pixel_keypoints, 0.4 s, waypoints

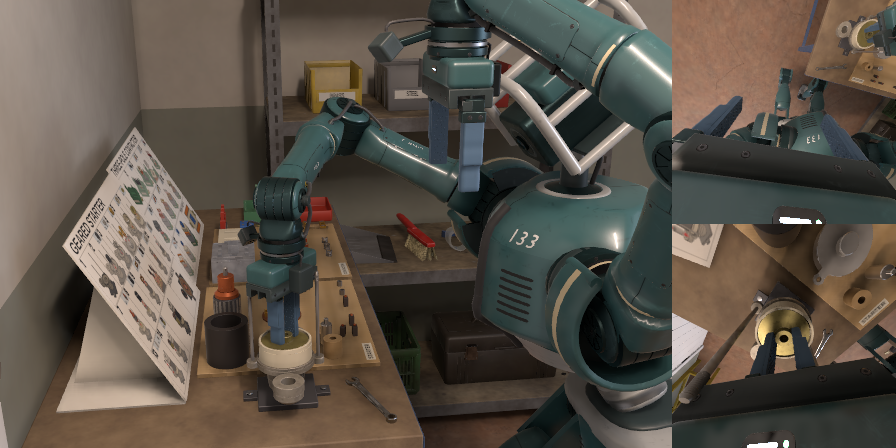R -77 162 1152, 1 95 32, 57 -27 78, 23. L 129 -64 848, 1 95 32, -14 -32 94, 110. Base. Camera 625, -1 -95 -32

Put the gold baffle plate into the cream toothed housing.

R445550502437671498459651505 L619247500599392499632434499 B499500500
